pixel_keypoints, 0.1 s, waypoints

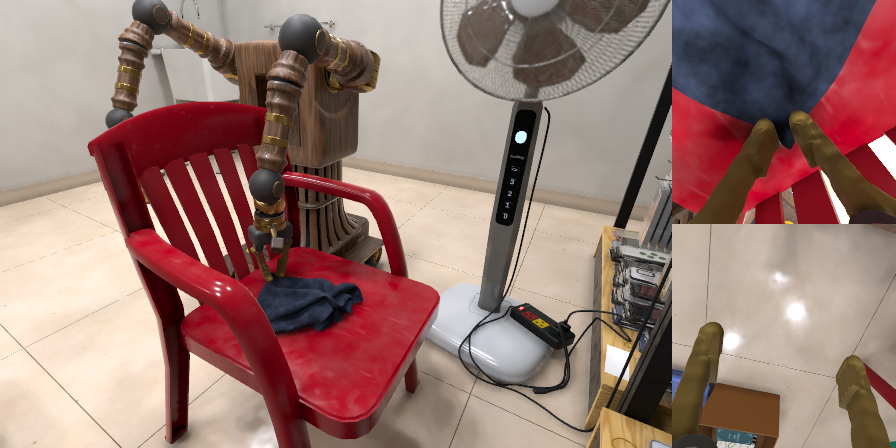R -577 -84 1066, 0 91 42, 83 23 -50, 100. L -141 112 829, 0 91 42, -83 23 -50, 12. Camera 826, 0 -91 -42

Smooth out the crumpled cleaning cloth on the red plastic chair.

R294396500 L435506503433578505443573501
